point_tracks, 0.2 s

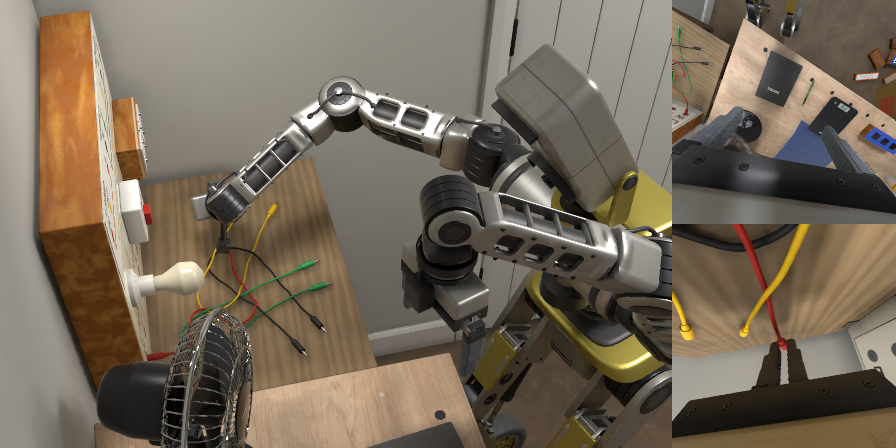R -252 -47 1893, -24 -5 97, -94 25 -22, 10. L 127 131 1118, 2 70 72, 50 61 -61, 110. Base. Camera 1367, -2 -70 -72
0: (220.8, 201.9, 1.777)
1: (221.1, 198.7, 1.897)
2: (206.9, 202.3, 1.890)
10: (444.3, 265.1, 1.032)
11: (469.1, 367.5, 1.079)
12: (409.0, 294.9, 1.158)
base: (0.000, 0.000, 0.000)

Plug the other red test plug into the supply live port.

0: (225.3, 199.3, 1.753)
1: (215.7, 198.5, 1.868)
2: (206.7, 202.0, 1.862)
10: (444.3, 265.1, 1.032)
11: (469.1, 367.6, 1.079)
12: (409.0, 295.0, 1.158)
